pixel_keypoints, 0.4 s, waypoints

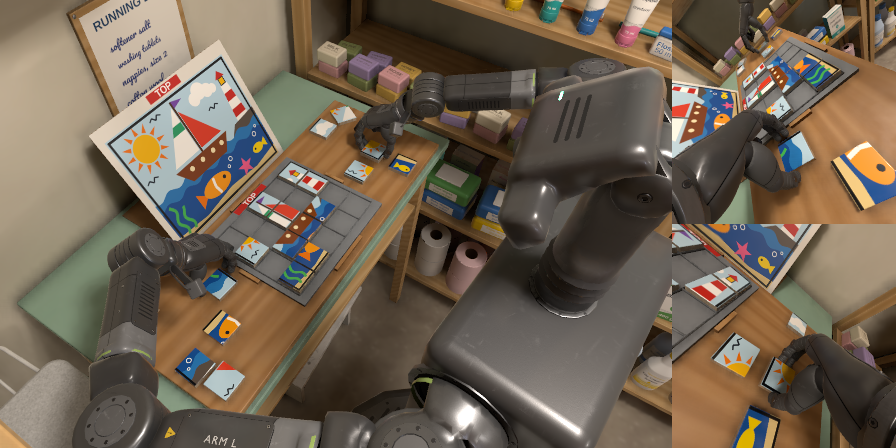R 93 -183 1223, -1 60 80, -84 -43 32, 48, tips 15 15 125, 24 78 126, 6 78 125, -10 43 56, -22 42 51. L -239 107 1005, -1 60 80, -59 64 -49, 58, tips 15 -10 124, 24 -83 126, 6 -83 126, -10 -40 66, -21 -39 59. Base. Camera 911, 1 -60 -80

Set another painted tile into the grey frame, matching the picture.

R541328500552395499524377501t500497500i500503500m500503500r500499500l500500500 L367531504368599507391565500t500495500i500507500m500507500r500500500l500500500 B500500500
